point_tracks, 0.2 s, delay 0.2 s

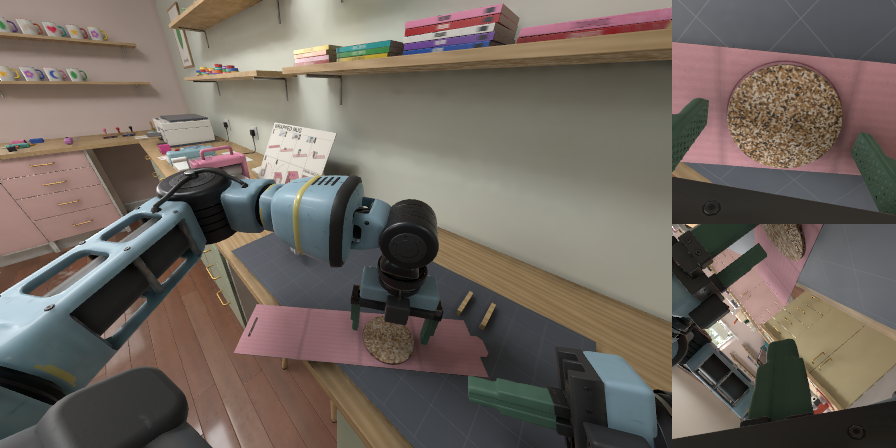R 168 195 261, -84 10 53, 15 99 5, 0. L 96 188 403, 0 85 53, 97 12 -19, 110. Base. Camera 1264, 0 -85 -52
0: (640.5, 430.0, 0.197)
1: (478.3, 382.0, 0.260)
2: (480.4, 398.3, 0.261)
10: (398.2, 279.8, 0.340)
11: (426.4, 335.2, 0.390)
12: (352.5, 320.3, 0.415)
base: (0.000, 0.000, 0.000)

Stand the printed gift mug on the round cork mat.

0: (640.9, 430.0, 0.197)
1: (478.5, 382.0, 0.260)
2: (480.5, 398.3, 0.261)
10: (374.9, 228.4, 0.349)
11: (405.1, 286.4, 0.405)
12: (333.9, 279.5, 0.419)
